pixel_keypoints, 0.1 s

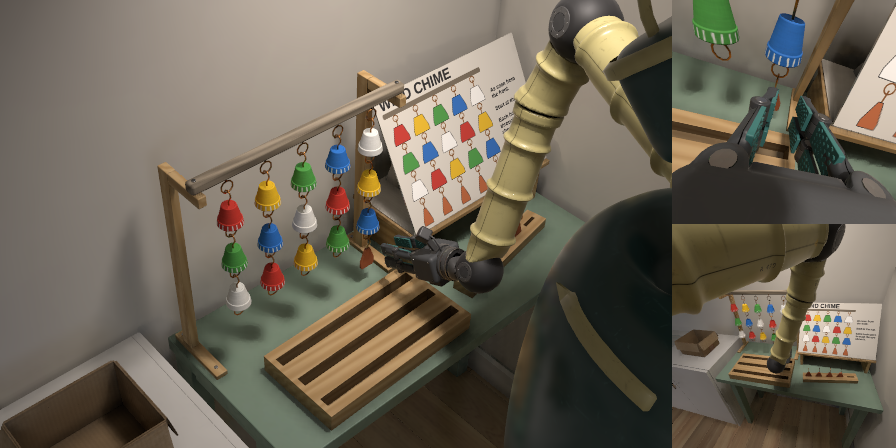R 125 57 1891, -61 -12 79, 75 -43 51, 26. Camera 1403, 1 -75 -66

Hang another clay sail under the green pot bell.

R626545499577540499593525499
